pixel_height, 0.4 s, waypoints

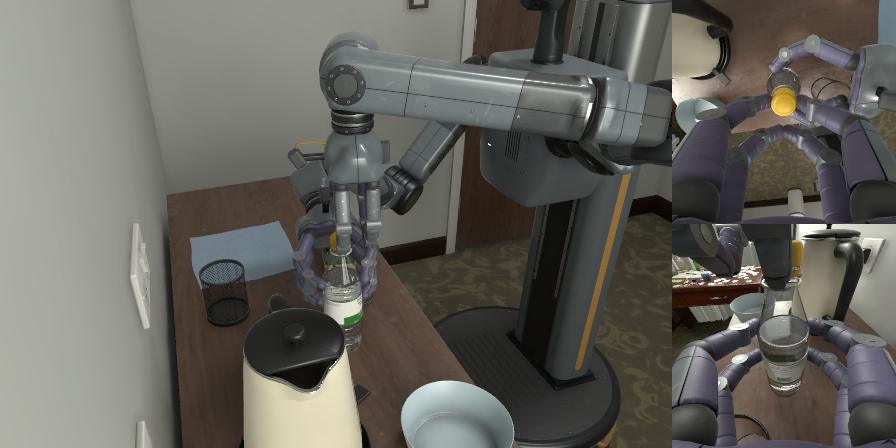R -7 523 721, 19 29 -94, -98 0 -20, 52, tips 22 -36 175, 22 36 175, -22 38 175, -22 -38 176. L 15 428 722, 0 100 0, -9 0 100, 25, tips 22 21 176, 22 -22 175, -22 -7 174, -22 6 174. Camera 640, -2 49 87, 100 3 0

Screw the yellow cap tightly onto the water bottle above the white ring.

R341286116500499500486t500515496i501477494m501476493r501524493 L354236213500515500485t500477490i500531485m500529483r500472483
